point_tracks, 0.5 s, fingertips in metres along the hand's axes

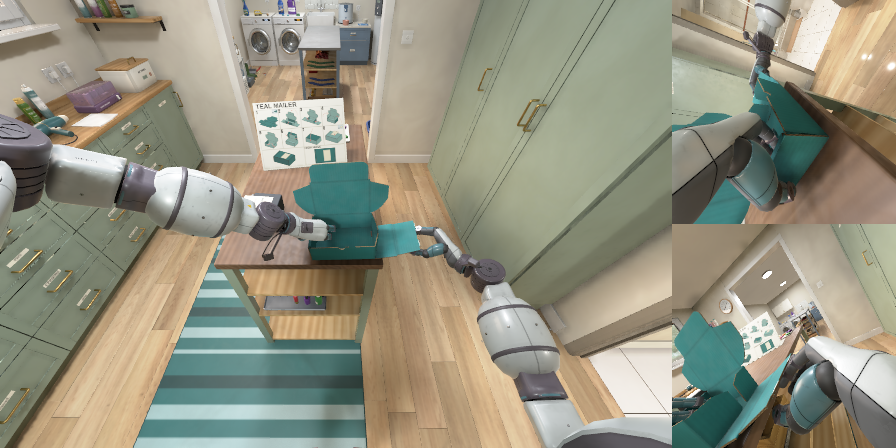R 255 67 850, -91 9 41, 15 -84 52, 28, tips 21 34 153, 30 82 154, 6 82 155. L -71 34 870, 3 8 100, -100 -2 3, 34, tips 21 -32 153, 30 -88 154, 6 -85 154. Base. Head 0 47. Camera 1546, 0 -68 -73
0: (444.9, 240.0, 0.801)
1: (407.5, 248.1, 0.837)
2: (407.5, 236.1, 0.862)
3 thumb: (0.021, 0.034, 0.153)
4 index: (0.030, 0.082, 0.154)
5 middle: (0.006, 0.082, 0.155)
10: (311.3, 230.9, 0.750)
11: (308.0, 232.4, 0.871)
12: (322.8, 232.6, 0.869)
13 thumb: (0.021, -0.032, 0.153)
14 index: (0.030, -0.088, 0.154)
15 middle: (0.006, -0.085, 0.154)
base: (0.000, 0.000, 0.000)
head: (0.001, 0.821)

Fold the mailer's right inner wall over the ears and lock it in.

0: (444.8, 240.3, 0.802)
1: (407.5, 248.3, 0.838)
2: (407.5, 236.4, 0.863)
10: (312.9, 234.5, 0.764)
11: (305.3, 236.5, 0.884)
12: (326.8, 236.9, 0.883)
13 thumb: (0.021, -0.019, 0.153)
14 index: (0.030, -0.101, 0.154)
15 middle: (0.006, -0.096, 0.154)
